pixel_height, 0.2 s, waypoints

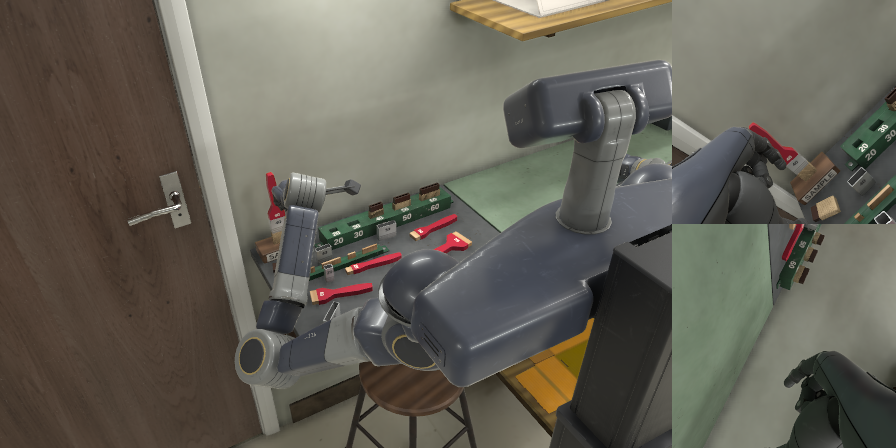R 616 822 1271, 14 35 93, -99 1 14, 49, tips 15 3 124, 15 90 126, 6 44 74, -10 41 66, -21 39 60. L -135 757 1041, -12 96 25, 24 27 -93, 39, tips 15 -8 124, 15 -80 125, 6 -44 75, -10 -40 66, -22 -39 60. Base. Camera 959, -4 60 80, 100 7 0

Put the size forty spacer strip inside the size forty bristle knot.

R598166137501500499499t499500500i500500500m500500500r500500499l500500500 L294241123489490472476t500483500i500515500m500500500r500500500l500500500 B500500500
